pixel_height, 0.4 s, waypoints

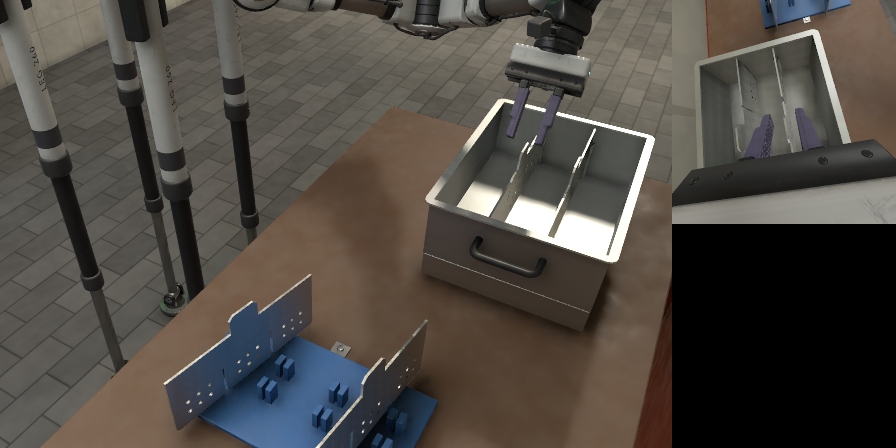R 291 489 813, -29 80 -53, -87 0 48, 32. Base. Camera 688, 1 63 77, 100 -1 0

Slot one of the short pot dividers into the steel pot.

R488181202496506502500 B500500500
